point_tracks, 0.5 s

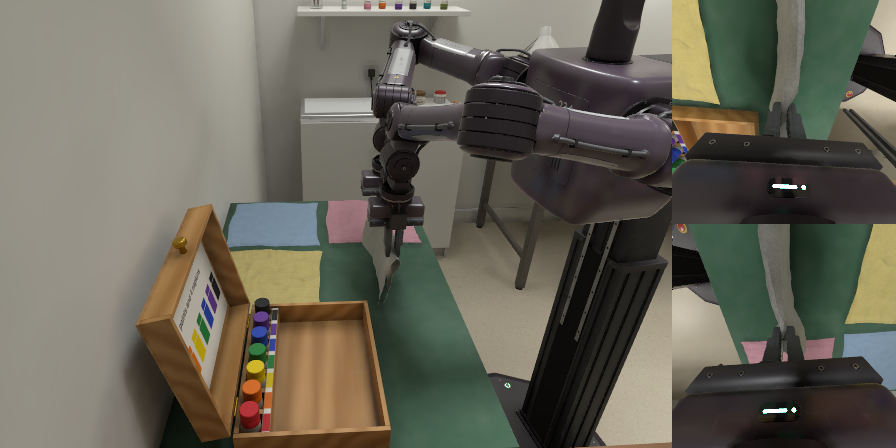R 115 -13 1135, -1 87 50, -100 2 -5, 8. L 122 57 1014, -1 87 50, 100 -2 5, 9. Base. Camera 681, 1 -87 -50
0: (385.2, 172.0, 1.075)
1: (387.9, 217.4, 1.136)
2: (376.6, 217.6, 1.134)
10: (395.2, 200.0, 0.954)
11: (397.9, 249.1, 1.014)
12: (384.8, 249.4, 1.013)
base: (0.000, 0.000, 0.000)

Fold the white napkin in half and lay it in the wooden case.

0: (385.6, 164.0, 1.066)
1: (388.4, 210.2, 1.126)
2: (376.8, 210.4, 1.125)
10: (396.0, 191.1, 0.943)
11: (398.6, 241.2, 1.004)
12: (385.6, 241.6, 1.002)
base: (0.000, 0.000, 0.001)
